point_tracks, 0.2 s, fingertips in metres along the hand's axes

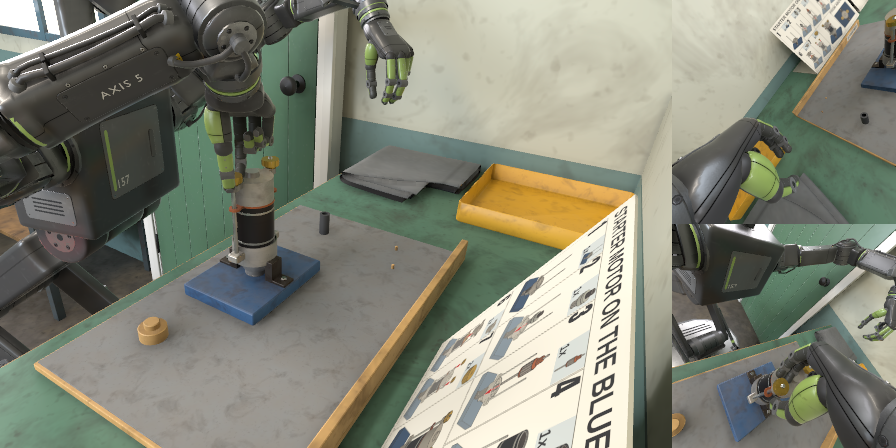R -135 -64 598, -5 89 45, -7 -46 89, 28, tips 15 25 125, 24 68 125, 6 68 126, -10 41 66, -22 39 59. L 90 -260 928, -5 89 46, -56 -41 72, 33, tips 15 -23 125, 24 -70 125, 6 -71 125, -10 -40 66, -22 -39 59. Base. Camera 427, 5 -89 -46
0: (224.7, 77.5, 0.544)
1: (227.6, 180.5, 0.577)
2: (232.4, 166.9, 0.620)
3 thumb: (0.015, 0.025, 0.125)
4 index: (0.024, 0.068, 0.125)
5 middle: (0.006, 0.068, 0.126)
6 ring: (-0.010, 0.041, 0.066)
7 little: (-0.022, 0.039, 0.059)
10: (386.2, 28.8, 0.873)
11: (371.9, 90.8, 0.947)
12: (388.5, 96.1, 0.909)
13 thumb: (0.015, -0.023, 0.125)
14 index: (0.024, -0.070, 0.125)
15 middle: (0.006, -0.071, 0.125)
16 ring: (-0.010, -0.040, 0.066)
17 little: (-0.022, -0.039, 0.059)
base: (0.000, 0.000, 0.000)

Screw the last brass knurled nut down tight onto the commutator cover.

0: (224.6, 77.5, 0.543)
1: (227.7, 178.4, 0.583)
2: (231.9, 168.4, 0.614)
3 thumb: (0.015, 0.031, 0.125)
4 index: (0.024, 0.058, 0.125)
5 middle: (0.006, 0.063, 0.126)
6 ring: (-0.010, 0.040, 0.065)
10: (386.1, 28.8, 0.873)
11: (371.9, 90.8, 0.947)
12: (388.4, 96.1, 0.909)
15 middle: (0.006, -0.071, 0.126)
16 ring: (-0.010, -0.041, 0.065)
17 little: (-0.021, -0.039, 0.059)
